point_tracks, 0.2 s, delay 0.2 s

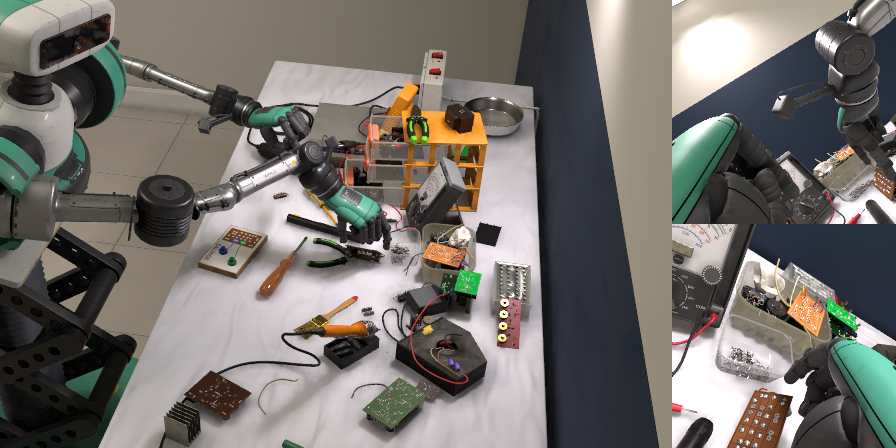R 58 34 1864, 9 78 61, 94 15 -32, 51, tips 15 2 125, 15 92 125, 6 43 75, -10 40 66, -21 39 59. L -74 -147 1946, 62 78 5, -56 40 73, 0, tips 21 -45 80, 17 -48 124, 6 -43 74, -10 -40 66, -22 -38 60. Base. Camera 1181, 4 -80 -59
0: (359.5, 191.8, 1.790)
1: (347.2, 237.3, 1.875)
2: (380.6, 242.6, 1.852)
3: (0.015, 0.002, 0.125)
4: (0.015, 0.092, 0.125)
5: (0.006, 0.043, 0.075)
6: (-0.010, 0.040, 0.066)
7: (-0.021, 0.039, 0.059)
10: (263.8, 107.7, 1.941)
11: (297.1, 155.0, 1.953)
12: (302.1, 150.6, 1.939)
13: (0.021, -0.045, 0.080)
14: (0.017, -0.048, 0.124)
15: (0.006, -0.043, 0.074)
16: (-0.010, -0.040, 0.066)
17: (-0.022, -0.038, 0.060)
base: (0.000, 0.000, 0.000)

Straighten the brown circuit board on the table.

0: (358.5, 185.9, 1.783)
1: (346.2, 231.8, 1.868)
2: (379.8, 237.1, 1.845)
4: (0.015, 0.092, 0.126)
5: (0.006, 0.043, 0.074)
6: (-0.010, 0.041, 0.066)
10: (263.7, 107.7, 1.940)
11: (297.0, 155.0, 1.953)
12: (302.1, 150.6, 1.939)
14: (0.017, -0.047, 0.125)
15: (0.006, -0.043, 0.075)
